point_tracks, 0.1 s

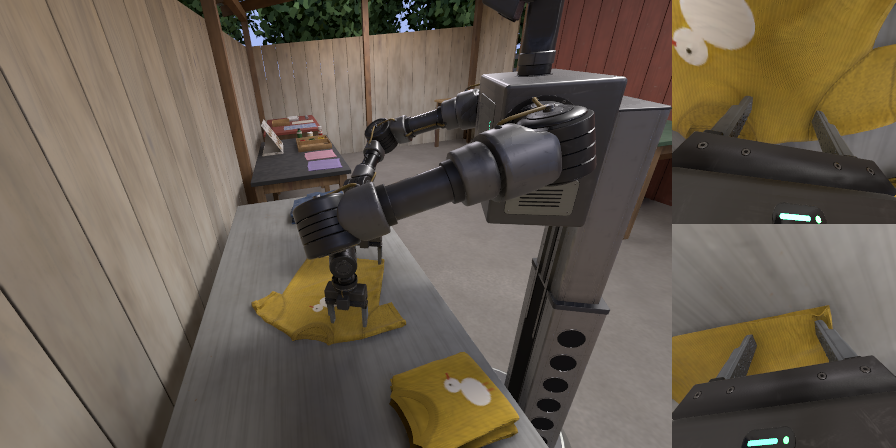R 117 135 1179, 9 89 45, 96 4 -27, 83. L 37 278 911, 9 89 45, 96 4 -27, 84. Base. Camera 680, -9 -89 -45
0: (364.7, 230.8, 1.125)
1: (352.8, 257.9, 1.193)
2: (379.9, 259.8, 1.165)
10: (344.4, 286.0, 0.857)
11: (365.4, 321.1, 0.897)
12: (330.5, 316.9, 0.925)
base: (0.000, 0.000, 0.000)

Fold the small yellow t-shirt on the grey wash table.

0: (364.7, 231.3, 1.126)
1: (352.8, 258.4, 1.194)
2: (379.8, 260.3, 1.166)
10: (344.4, 286.6, 0.858)
11: (365.4, 321.7, 0.898)
12: (330.5, 317.4, 0.926)
